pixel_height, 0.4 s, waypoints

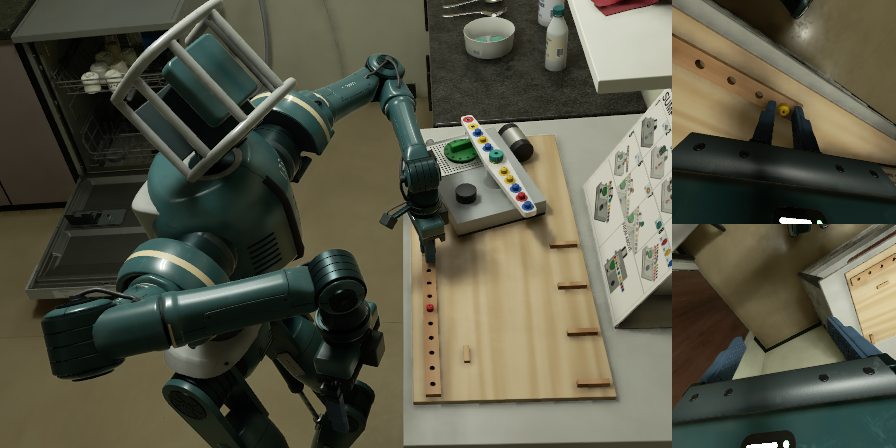R -88 897 672, 0 100 0, 36 0 93, 110. L 40 1198 1230, 0 100 0, -24 0 97, 22. Base. Camera 1236, -9 66 74, 99 13 0

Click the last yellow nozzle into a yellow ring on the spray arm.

R355387338 L427253033500500501480 B500500500
